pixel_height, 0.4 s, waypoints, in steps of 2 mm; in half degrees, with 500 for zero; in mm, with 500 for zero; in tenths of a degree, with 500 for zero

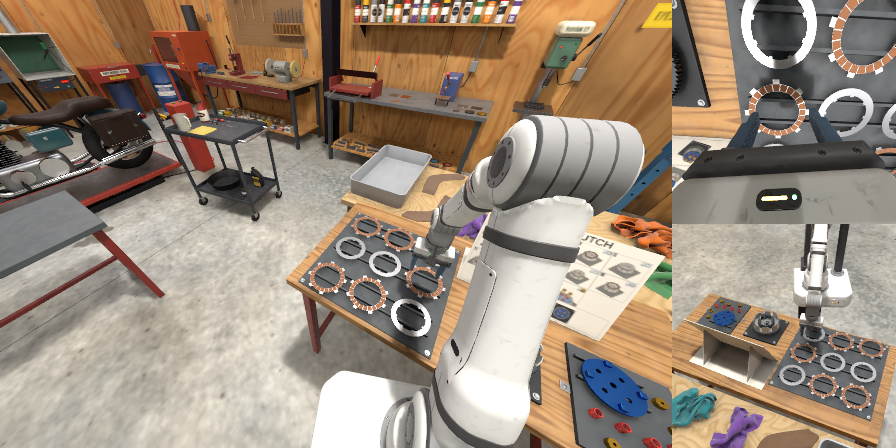R 298 623 448, 0 100 -1, -91 0 42, 71. Base. Camera 1584, 0 68 74, 100 0 0

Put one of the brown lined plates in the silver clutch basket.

R427272458501508499500 B500500500
